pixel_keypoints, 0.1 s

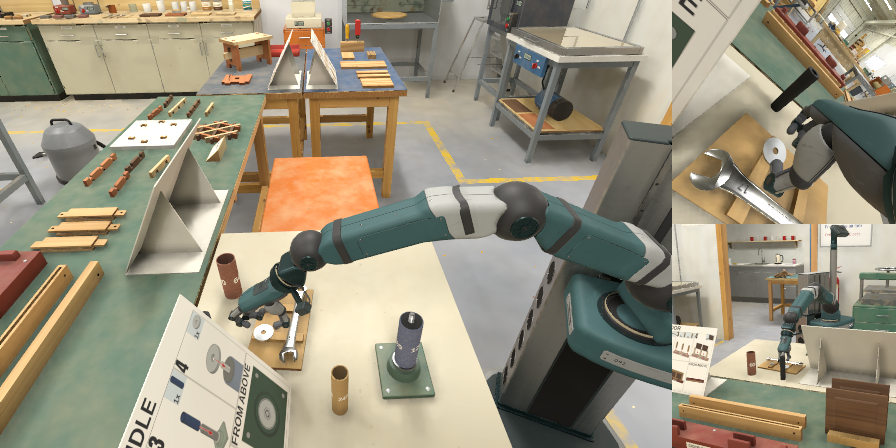R -157 223 813, 2 80 59, -100 -1 4, 30, tips 16 16 107, 16 78 107, 6 44 74. Base. Camera 695, -1 -81 -59

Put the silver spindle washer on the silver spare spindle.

R418596505436655504416654504t500500499i500500500m500500499 B500500500
